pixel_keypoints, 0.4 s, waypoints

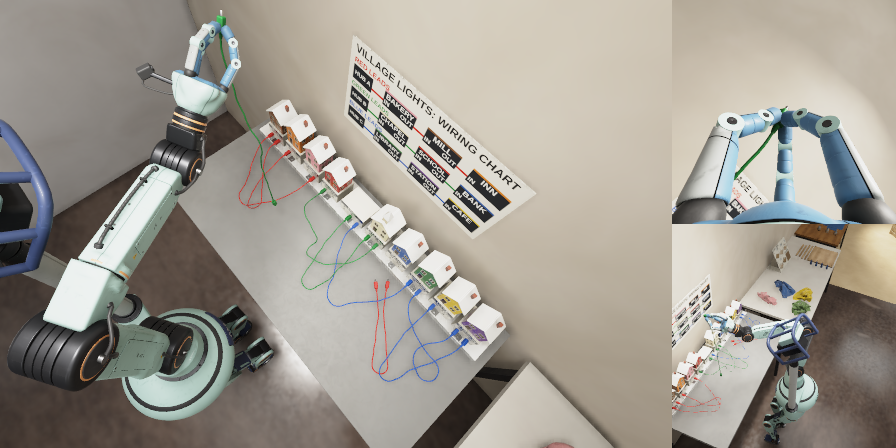R -211 -345 599, 37 -91 -19, 71 41 -58, 4, tips 0 -12 145, 4 2 143, -11 8 145. Base. Camera 1247, 5 -35 -93

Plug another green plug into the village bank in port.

R362308500379209497383211503t499516491i499499500m515483487 B500500500
